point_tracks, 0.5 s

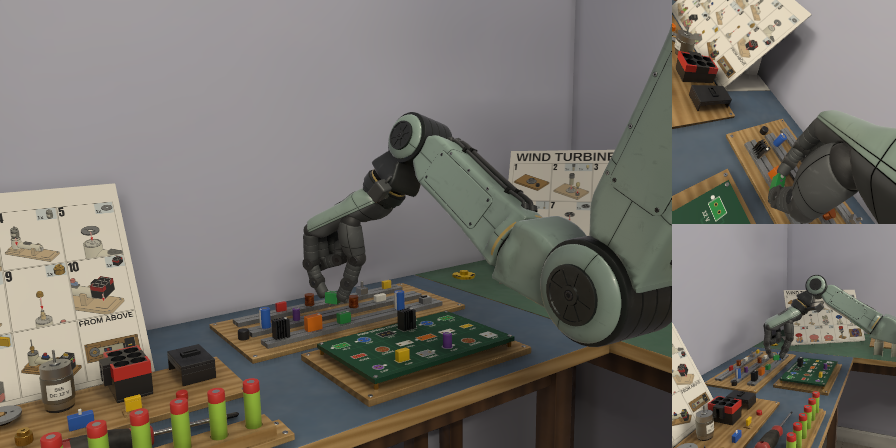R -4 100 921, -2 98 20, -86 -12 50, 5, tips 20 40 148, 21 75 150, 9 54 75, -14 52 68. Base. Camera 1104, -4 -98 -18
0: (334.1, 211.2, 0.896)
1: (339.6, 289.3, 0.914)
2: (325.5, 286.4, 0.927)
3: (0.020, 0.040, 0.148)
4: (0.021, 0.075, 0.150)
5: (0.009, 0.054, 0.075)
6: (-0.014, 0.052, 0.068)
base: (0.000, 0.000, 0.000)

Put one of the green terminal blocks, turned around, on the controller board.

0: (337.7, 220.7, 0.876)
1: (342.5, 300.0, 0.896)
2: (329.2, 299.7, 0.896)
3: (0.021, 0.051, 0.145)
4: (0.023, 0.063, 0.146)
